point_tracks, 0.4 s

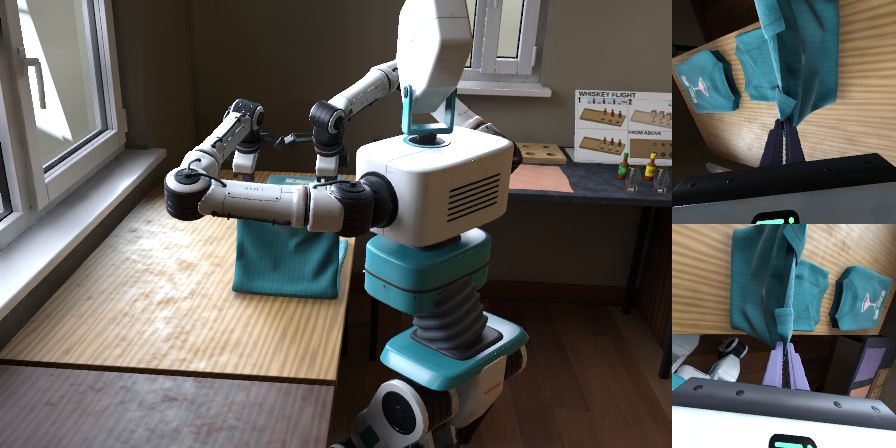R -11 -64 1732, 3 66 75, 9 -75 66, 6. L -218 -74 1748, -8 66 75, -9 75 -66, 5. Base. Camera 1651, 2 -92 -39
0: (328.5, 162.0, 1.642)
1: (330.0, 201.0, 1.723)
2: (331.0, 193.4, 1.740)
10: (247.1, 158.8, 1.658)
11: (247.1, 197.1, 1.740)
12: (248.9, 189.9, 1.756)
base: (0.000, 0.000, 0.000)

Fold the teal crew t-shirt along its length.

0: (328.9, 161.7, 1.667)
1: (330.3, 200.6, 1.747)
2: (331.3, 193.0, 1.765)
10: (249.1, 157.8, 1.684)
11: (249.1, 195.3, 1.767)
12: (250.5, 189.8, 1.780)
